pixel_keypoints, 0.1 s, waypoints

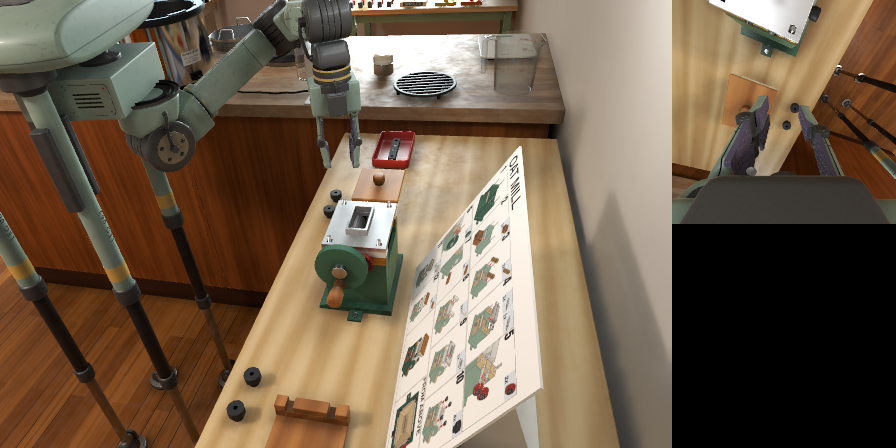R 8 -127 946, 9 80 59, -99 15 -4, 39. Base. Camera 645, -9 -80 -60

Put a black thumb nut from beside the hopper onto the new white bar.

R491308590511387588483397579 B500500500
